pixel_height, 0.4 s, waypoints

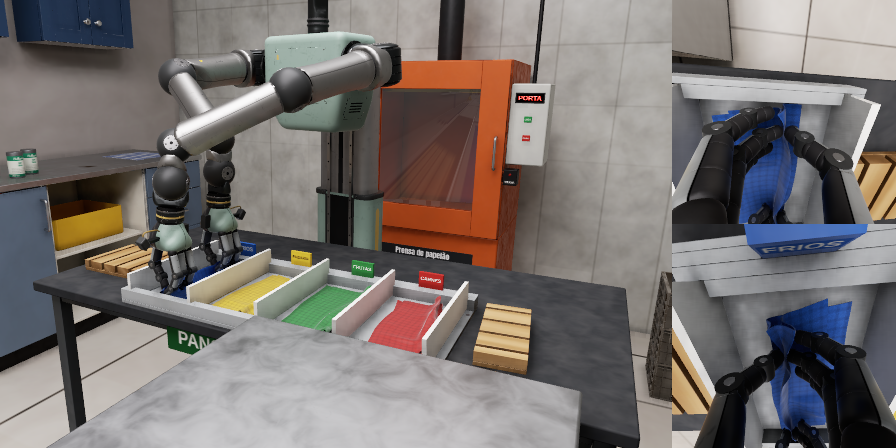R -297 430 1269, -6 100 -4, 89 3 -45, 1, tips 0 -9 144, 23 20 147, 0 9 147, -23 20 147. L -374 427 1113, -10 99 1, -89 -10 44, 0, tips 0 9 145, 23 -20 147, 0 -9 147, -23 -20 146. Base. Camera 460, 0 25 97, 100 -1 0

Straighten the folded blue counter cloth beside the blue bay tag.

R217262029491499489499t500503499i500500500m500497499r500500500 L167284030491500486499t500497499i500500500m500503499r500500500 B500500500
